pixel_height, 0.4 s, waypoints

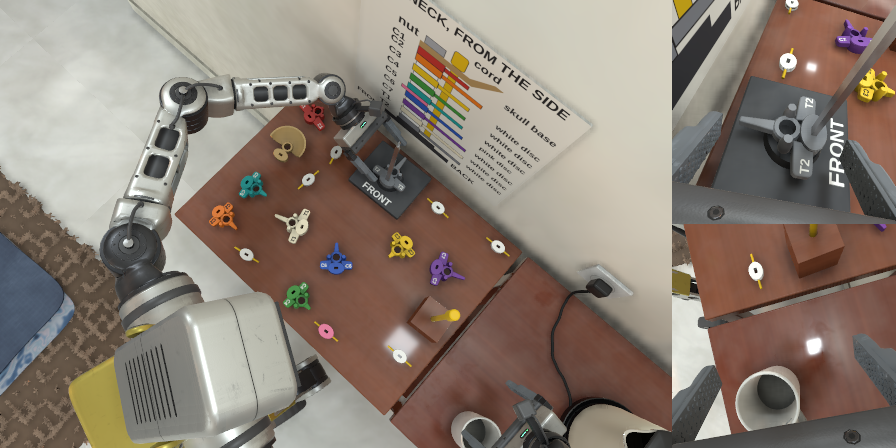R 281 933 -128, -31 90 31, 71 0 70, 110. L 116 1046 397, 63 59 -51, -63 0 -78, 99. Base. Camera 1117, 0 97 23, 100 0 0

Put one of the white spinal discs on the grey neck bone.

R491411183 L373153085519506521460 B500500500
